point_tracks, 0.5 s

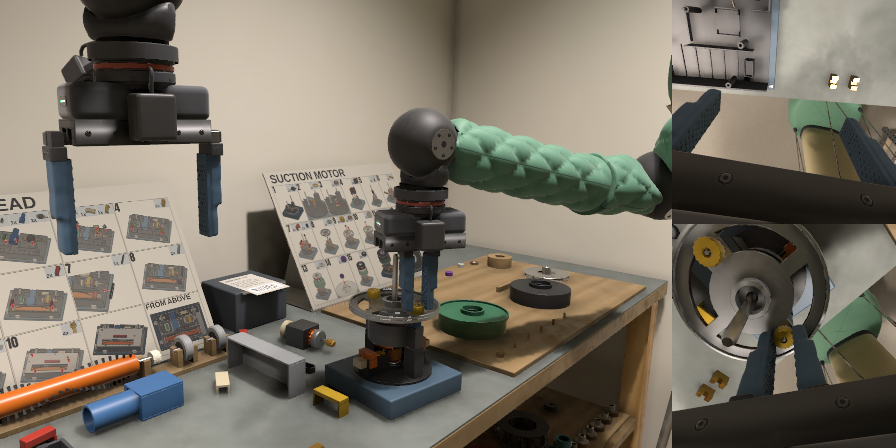R 109 102 775, 0 98 19, 97 -4 24, 17. L -165 5 497, -1 98 18, 79 -11 61, 110. Base. Camera 1204, 1 -98 -18
0: (419.2, 210.4, 0.752)
1: (403.2, 300.1, 0.770)
2: (429.3, 298.0, 0.779)
10: (134.5, 84.8, 0.475)
11: (211.7, 220.8, 0.536)
12: (60.7, 238.1, 0.457)
base: (0.000, 0.000, 0.000)

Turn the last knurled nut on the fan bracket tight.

0: (419.2, 211.2, 0.754)
1: (409.1, 299.6, 0.776)
2: (424.1, 299.9, 0.775)
10: (134.7, 84.7, 0.476)
11: (211.8, 220.4, 0.537)
12: (61.1, 237.6, 0.458)
